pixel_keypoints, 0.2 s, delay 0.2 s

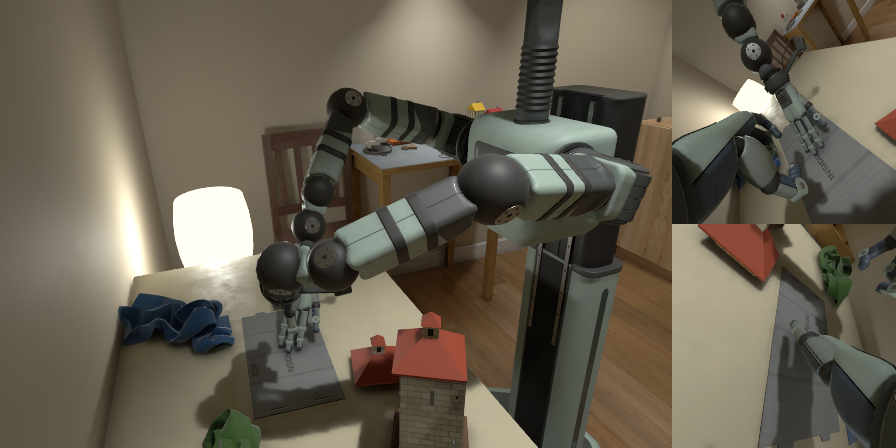R -53 206 961, 10 84 53, -29 54 -79, 27, tips 46 87 62, 23 122 80, 4 133 81, -15 122 81. L -77 159 798, 2 85 52, 22 50 -84, 29, tips 13 -11 91, 13 -68 91, 5 -36 62, -9 -34 56. Base. Camera 568, -5 -92 -40

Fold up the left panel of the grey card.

R461559560473614553466634560t501500500i501500500m499490510r501500501 L448577553454672547451641550t500500499i500500500m500500500r500500500 B500500500
